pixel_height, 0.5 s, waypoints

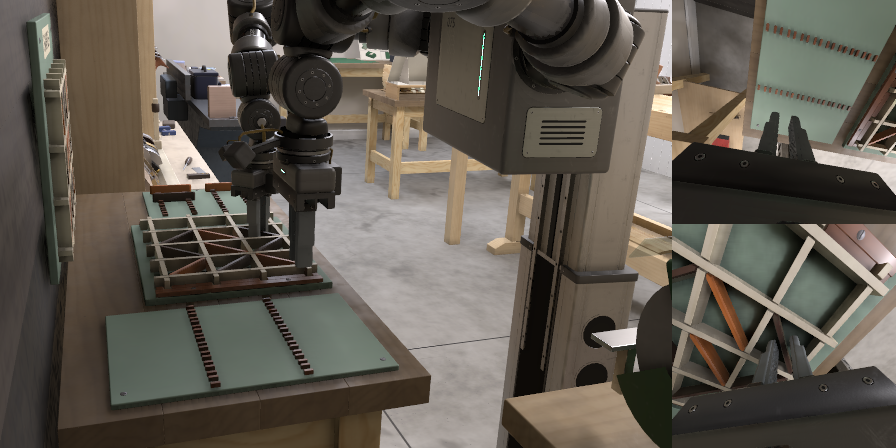R -129 411 1246, 0 100 0, 44 0 90, 18. L -33 302 825, 0 100 0, -33 0 95, 15. Camera 437, 1 30 95, 100 -4 0

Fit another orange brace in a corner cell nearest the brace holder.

R235203055500481500500 L300252136500500500500
